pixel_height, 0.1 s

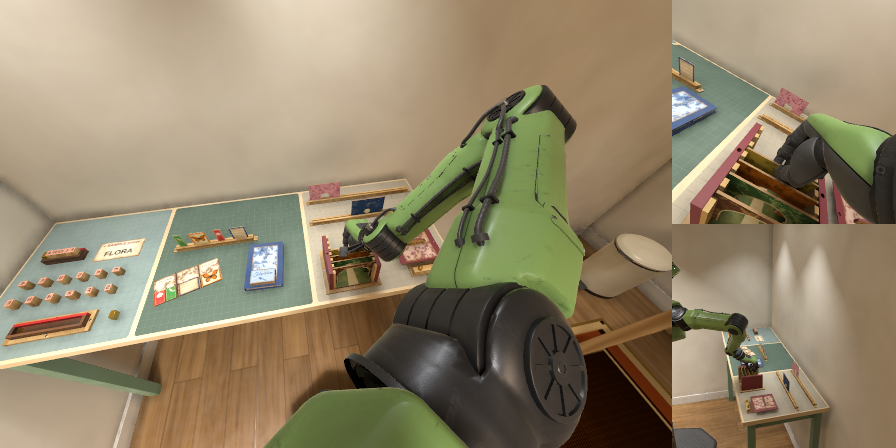R 39 574 408, -14 99 6, -18 -9 98, 0, tips 15 41 124, 24 53 125, 6 53 125, -10 43 56. Base. Head -43 49. Camera 674, 0 76 66, 100 0 0

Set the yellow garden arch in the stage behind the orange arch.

R348246100500500500500t500501500i500499499m500500499r500500500 B500500500
